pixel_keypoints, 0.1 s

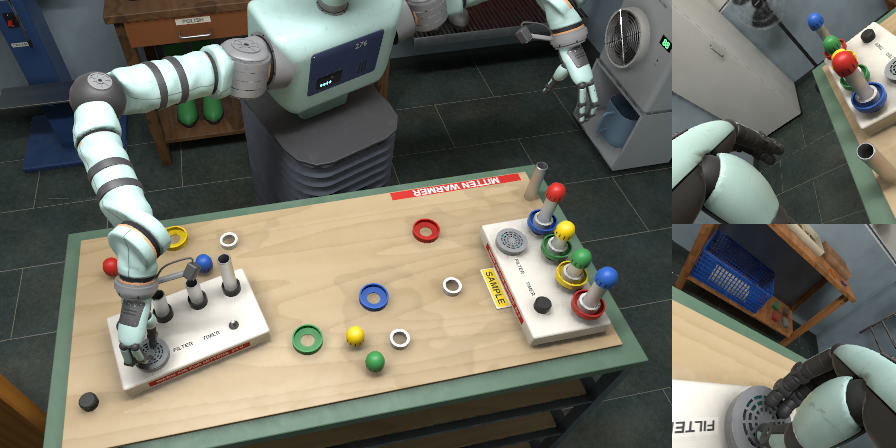R -313 210 942, 1 61 79, -27 76 -59, 13, tips 13 26 105, 20 51 105, 5 52 105. L 455 -239 1122, 0 62 79, -53 -67 52, 81, tips 13 10 103, 18 -89 104, 3 -90 105. Base. Camera 1806, 0 -62 -79

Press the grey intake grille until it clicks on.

R293636507317678504310698509t500501500i500501500m500500499 L747243500 B500500500
